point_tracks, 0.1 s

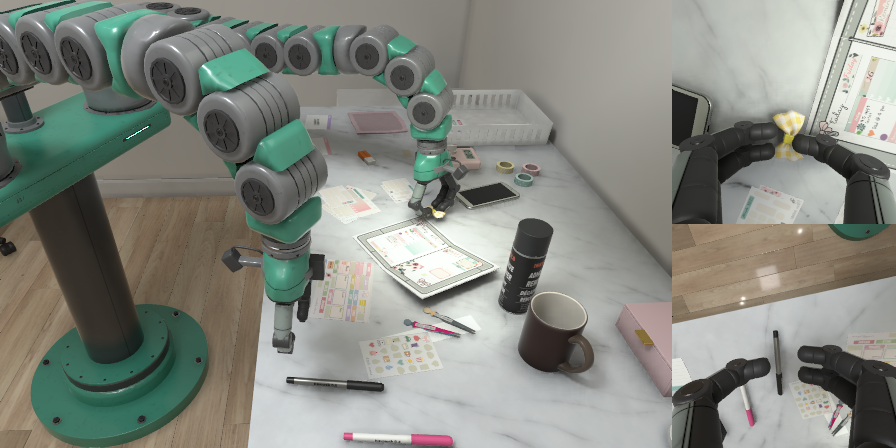R -61 147 695, -1 82 58, 10 -57 81, 26, tips 0 -22 130, 12 21 131, -12 21 130. L 211 -25 1088, 12 85 52, -78 40 -47, 14, tips 0 16 129, 12 -14 130, -12 -16 130. Camera 1364, 1 -82 -58
0: (286.6, 262.1, 0.626)
1: (287.9, 342.2, 0.676)
2: (293.7, 317.4, 0.713)
3: (0.000, -0.022, 0.130)
4: (0.012, 0.021, 0.131)
5: (-0.012, 0.021, 0.130)
10: (431.3, 160.9, 1.026)
11: (427.2, 214.7, 1.080)
12: (438.3, 208.4, 1.096)
13: (0.000, 0.016, 0.129)
14: (0.012, -0.014, 0.130)
15: (-0.012, -0.016, 0.130)

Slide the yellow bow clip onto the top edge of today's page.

0: (286.5, 262.1, 0.625)
1: (287.8, 342.4, 0.676)
2: (293.6, 317.5, 0.713)
3: (0.000, -0.023, 0.130)
10: (431.5, 160.7, 1.025)
11: (430.1, 213.2, 1.082)
12: (436.7, 209.5, 1.092)
13: (0.000, 0.015, 0.128)
14: (0.012, -0.013, 0.129)
15: (-0.012, -0.013, 0.129)
